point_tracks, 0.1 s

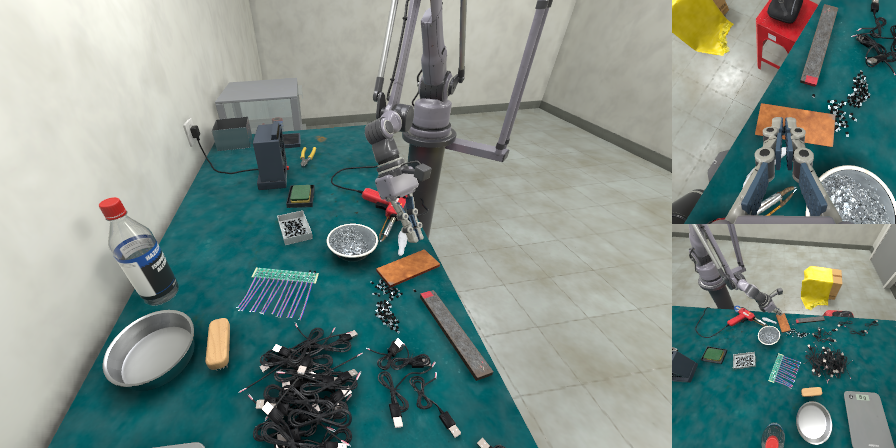R 175 22 695, 35 93 13, -83 37 -42, 2. Camera 1282, -4 -79 -61
0: (395.7, 182.2, 0.679)
1: (416.5, 230.8, 0.699)
2: (409.3, 234.6, 0.690)

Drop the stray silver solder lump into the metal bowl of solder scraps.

0: (380.6, 176.4, 0.687)
1: (398.3, 226.6, 0.702)
2: (390.8, 229.2, 0.695)
